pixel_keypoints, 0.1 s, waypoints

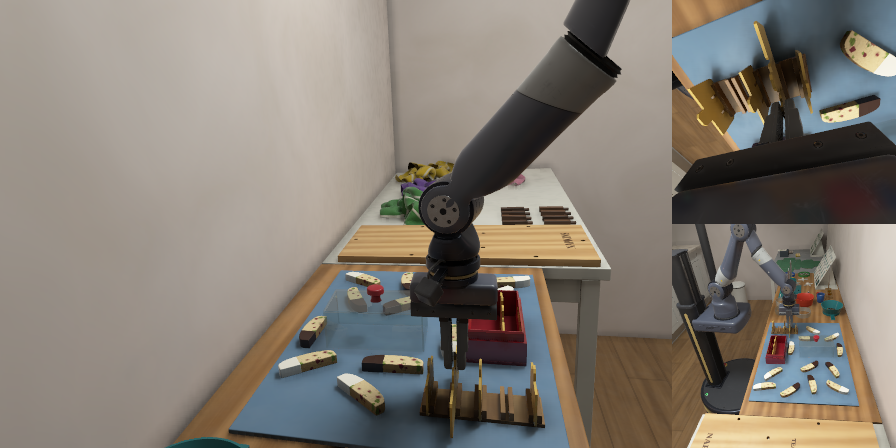R 166 188 728, 8 96 28, -96 0 27, 6. Base. Camera 463, -8 -96 -27

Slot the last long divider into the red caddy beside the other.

R615579501624699502609697500 B500501500
